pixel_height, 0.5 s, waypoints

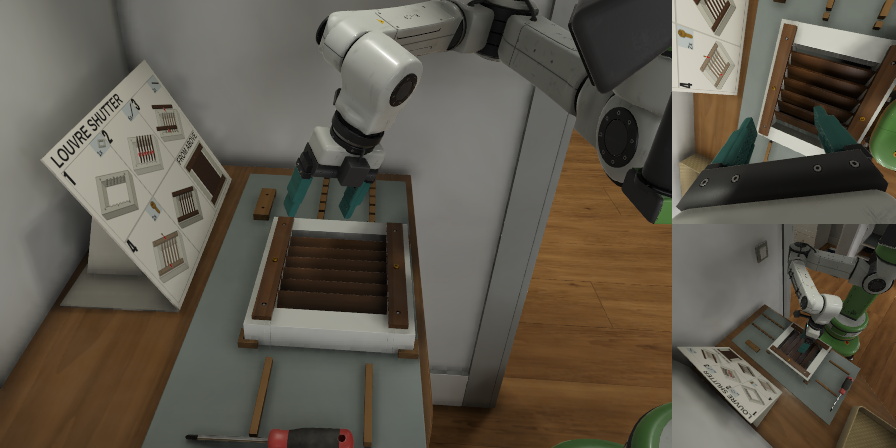R -13 435 695, -34 93 13, 88 27 39, 81. Base. Camera 617, 1 56 83, 100 -2 0

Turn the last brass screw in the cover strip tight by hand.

R328200194505491506513 B500500500
